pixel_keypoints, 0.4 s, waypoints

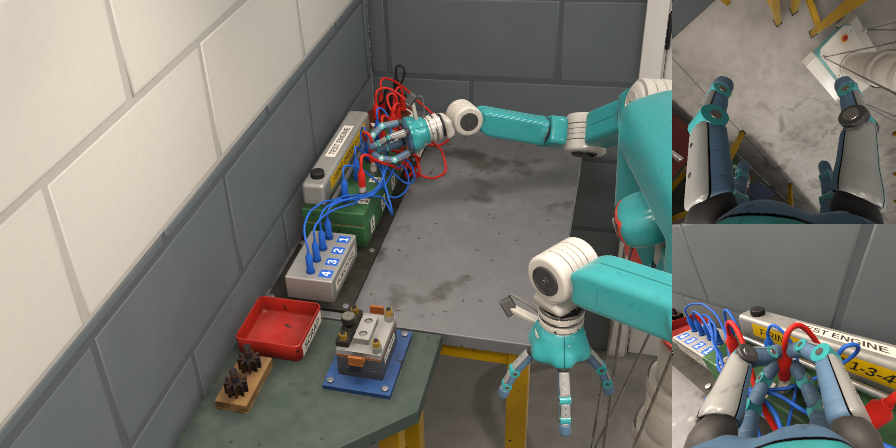R 84 -169 1909, -95 32 -5, 1 18 98, 13, tips 0 -10 122, 12 0 122, 0 17 122, -15 0 122. L 313 236 1224, 9 83 56, 4 -56 83, 126, tips 0 73 123, 73 0 123, 0 -73 123, -73 0 123. Base. Camera 1881, -9 -83 -55

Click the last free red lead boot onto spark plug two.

R587367503537390507537394500t500519486i472500479m500471481r529500480 L722649500
